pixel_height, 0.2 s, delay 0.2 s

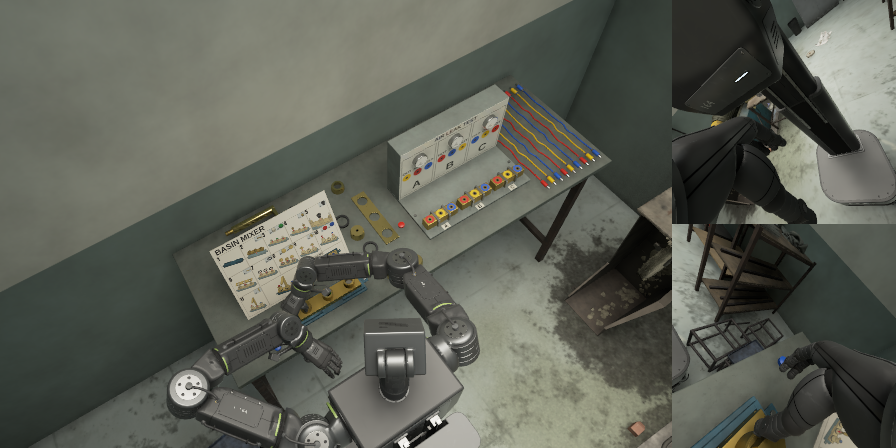R -252 1617 636, 0 100 0, -63 0 -78, 60, tips 15 4 105, 20 76 105, 5 76 105, -8 34 56, -18 33 50. L -161 1472 431, 0 100 1, -86 -1 52, 78, tips 12 7 104, 18 -82 106, 4 -85 105, -10 -85 102, -24 -85 87. Base. Camera 1692, -7 85 52, 100 8 0

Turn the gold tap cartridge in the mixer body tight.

R290313074500500500498t493502499i500500500m500500500l499500500 L319366219500500500499t500500500i500497499m500500500r500500500l500500500 B500500500
